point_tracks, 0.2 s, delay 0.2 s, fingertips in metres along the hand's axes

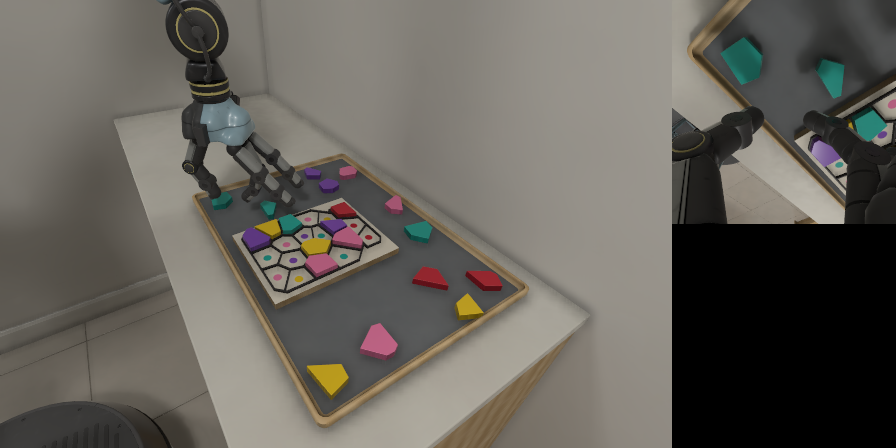R -203 -65 671, -2 79 62, 99 10 -10, 42, tips 0 -34 176, 30 125 157, 0 31 178, -30 122 159. Camera 444, 2 -79 -62
0: (217.7, 129.4, 0.597)
1: (214.1, 187.4, 0.674)
2: (244.8, 190.4, 0.668)
3 thumb: (0.000, -0.034, 0.176)
4 index: (0.030, 0.125, 0.157)
5 middle: (0.000, 0.031, 0.178)
6 ring: (-0.030, 0.122, 0.159)

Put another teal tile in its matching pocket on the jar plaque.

0: (207.6, 121.2, 0.642)
1: (203.8, 180.3, 0.708)
2: (234.8, 175.4, 0.725)
4 index: (0.030, 0.125, 0.156)
5 middle: (0.000, 0.032, 0.178)
6 ring: (-0.030, 0.126, 0.156)
